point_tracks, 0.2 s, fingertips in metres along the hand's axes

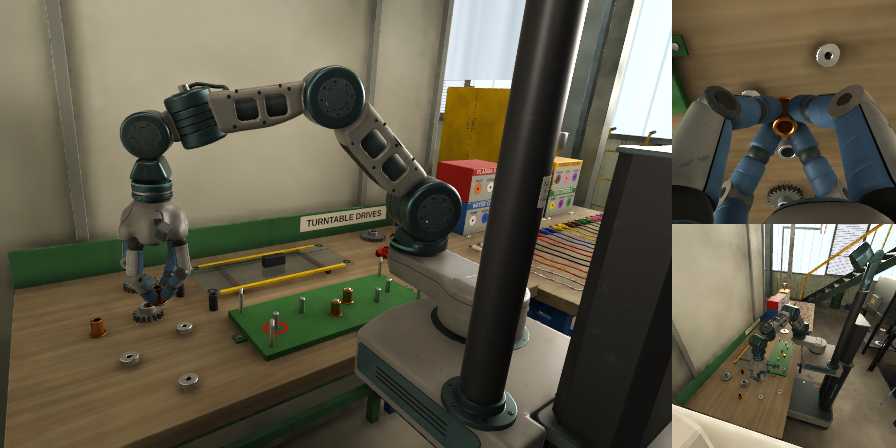R -305 111 705, -8 95 29, -97 -14 21, 14, tips 0 -16 157, 17 0 157, 0 17 157, -16 0 157. Base. Camera 443, 6 -95 -30
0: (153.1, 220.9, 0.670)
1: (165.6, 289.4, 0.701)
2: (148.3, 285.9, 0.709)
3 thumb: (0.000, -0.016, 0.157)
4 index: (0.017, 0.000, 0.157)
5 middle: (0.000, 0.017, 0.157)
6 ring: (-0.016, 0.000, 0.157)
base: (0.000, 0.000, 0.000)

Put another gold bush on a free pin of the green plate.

0: (191.1, 219.1, 0.686)
1: (198.2, 285.8, 0.718)
2: (188.1, 283.7, 0.723)
3 thumb: (0.000, -0.005, 0.152)
4 index: (0.000, 0.000, 0.148)
5 middle: (0.000, -0.002, 0.148)
6 ring: (0.000, 0.000, 0.148)
